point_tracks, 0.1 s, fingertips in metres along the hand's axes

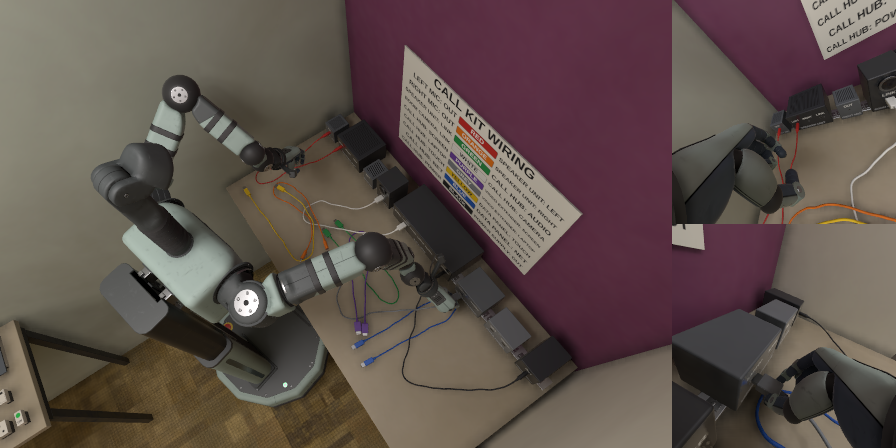R 359 230 1364, 49 12 86, 50 78 -39, 7, tips 14 26 104, 14 53 105, 5 38 53, -9 36 47. L -115 -181 1428, 28 47 84, -37 86 -36, 10, tips 14 -23 91, 15 -55 92, 6 -37 62, -9 -34 55. Base. Camera 1411, -9 -42 -91
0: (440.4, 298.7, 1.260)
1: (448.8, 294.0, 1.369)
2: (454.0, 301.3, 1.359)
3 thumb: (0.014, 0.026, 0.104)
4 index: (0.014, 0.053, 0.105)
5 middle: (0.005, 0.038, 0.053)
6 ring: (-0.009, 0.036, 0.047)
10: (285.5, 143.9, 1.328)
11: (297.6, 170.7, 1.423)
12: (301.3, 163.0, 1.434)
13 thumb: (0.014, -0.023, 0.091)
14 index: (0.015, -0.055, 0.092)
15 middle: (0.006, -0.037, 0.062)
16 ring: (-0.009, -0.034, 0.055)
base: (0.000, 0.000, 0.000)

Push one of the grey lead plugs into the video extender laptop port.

0: (438.9, 299.9, 1.259)
1: (448.1, 296.0, 1.367)
2: (452.0, 301.5, 1.359)
3 thumb: (0.016, 0.044, 0.098)
4 index: (0.016, 0.034, 0.098)
10: (285.4, 143.9, 1.327)
11: (297.5, 170.7, 1.423)
12: (301.2, 163.0, 1.433)
15 middle: (0.006, -0.037, 0.061)
base: (0.000, 0.000, -0.001)
